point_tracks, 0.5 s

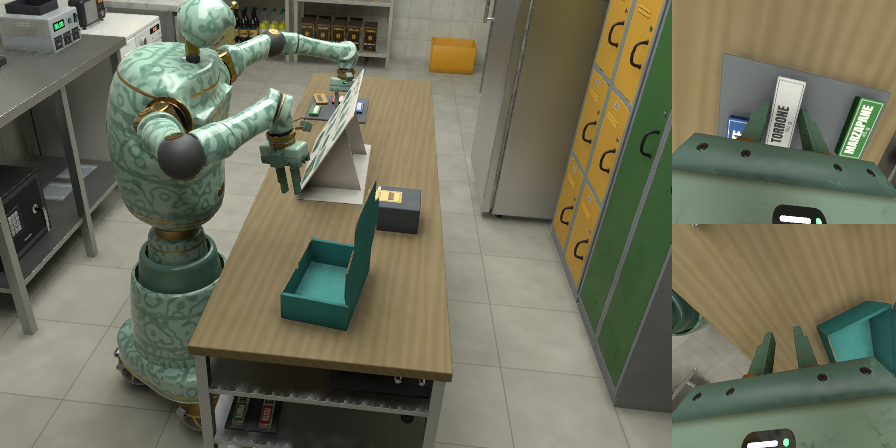R -111 -87 1506, 13 86 50, 88 14 -46, 26. L 29 -425 2303, -6 95 30, -99 -9 9, 41. Base. Camera 858, 4 -85 -52
0: (281.7, 142.6, 1.446)
1: (282.1, 186.5, 1.516)
2: (298.0, 188.5, 1.495)
10: (344.6, 77.7, 2.267)
11: (334.5, 109.6, 2.306)
12: (350.7, 110.8, 2.301)
base: (0.000, 0.000, 0.000)

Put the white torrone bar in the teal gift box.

0: (281.8, 142.5, 1.446)
1: (282.2, 186.4, 1.516)
2: (298.1, 188.5, 1.495)
10: (344.5, 77.8, 2.267)
11: (335.2, 109.9, 2.305)
12: (349.9, 110.9, 2.301)
